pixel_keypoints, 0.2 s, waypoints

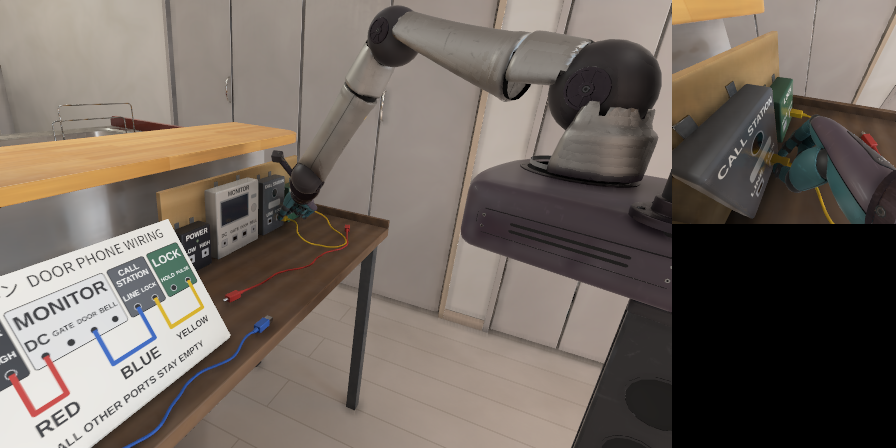R -149 -24 1106, -59 62 51, 43 -29 85, 2, tips 15 35 124, 16 58 126, 7 46 63, -10 43 56, -22 42 51. Camera 1127, 7 -93 -36

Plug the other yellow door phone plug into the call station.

R470444500446487503448485496t500499500i500501500m500500500r500499500l500499501
